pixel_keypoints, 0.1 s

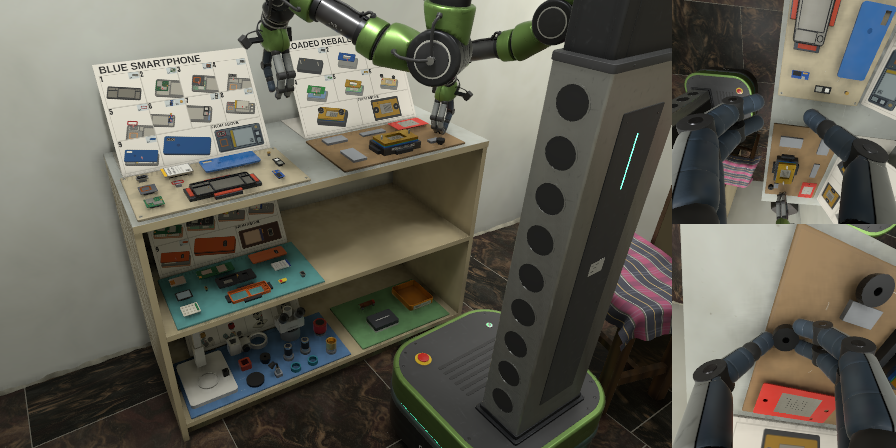R 332 -302 1619, -2 87 49, -61 38 -70, 18, tips 0 -18 146, 12 17 147, -12 17 147. L -137 -315 1205, 1 86 51, -52 -43 73, 39, tips 0 28 145, 12 -28 147, -12 -28 146. Base. Camera 1365, 0 -86 -52

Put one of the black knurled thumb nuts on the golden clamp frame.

R609297500606353497603356503t500506497i500497498m500496498 Lt500500500i500500500m500500500 B500500500
